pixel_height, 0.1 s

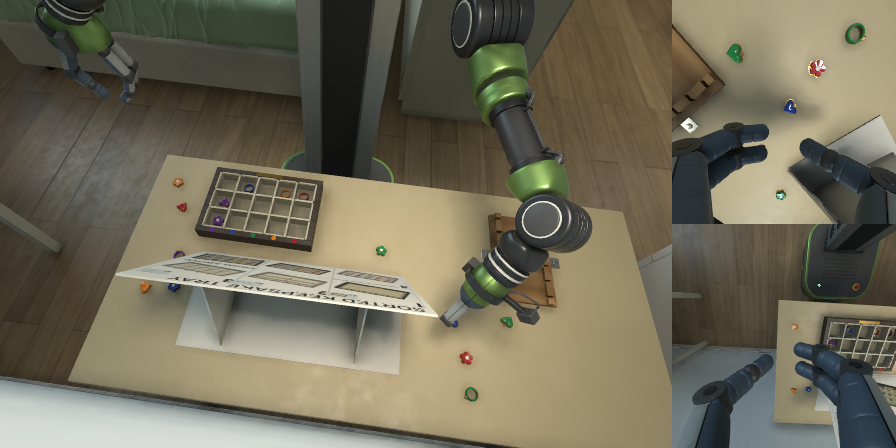R -378 476 521, 0 100 0, 100 0 2, 22, tips 0 -20 146, 12 19 146, -12 19 146. L 251 652 196, -1 100 2, -76 1 -65, 30, tips 0 24 129, 12 -23 131, -12 -23 131. Base. Camera 730, 3 88 48, 100 -3 0

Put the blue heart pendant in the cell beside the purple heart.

R113089254500500500501t500501500i500500500m500500500 L459315048498456499501t500500500i500500500m500500500 B500500500
